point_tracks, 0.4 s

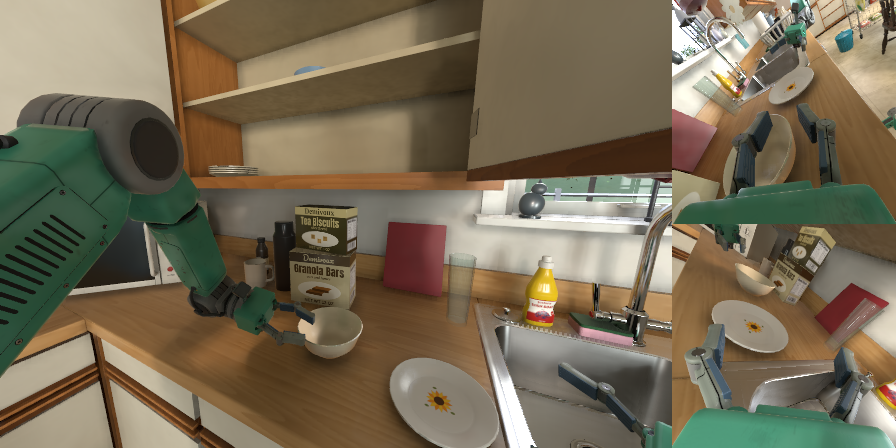R 285 247 307, -58 -7 81, 76 -40 51, 116. L -61 203 442, 94 23 -23, -32 51 -80, 34. Base. Camera 379, 0 -99 -17
0: (717.9, 497.8, 0.210)
1: (529.3, 451.1, 0.272)
2: (557.9, 368.2, 0.342)
10: (250.9, 307.1, 0.470)
11: (297.4, 339.5, 0.420)
12: (309.3, 315.2, 0.464)
base: (0.000, 0.000, 0.000)

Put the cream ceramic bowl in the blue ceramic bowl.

0: (716.7, 497.2, 0.211)
1: (528.8, 450.8, 0.273)
2: (557.5, 368.1, 0.343)
10: (260.0, 320.5, 0.487)
11: (305.9, 352.9, 0.438)
12: (316.6, 328.3, 0.481)
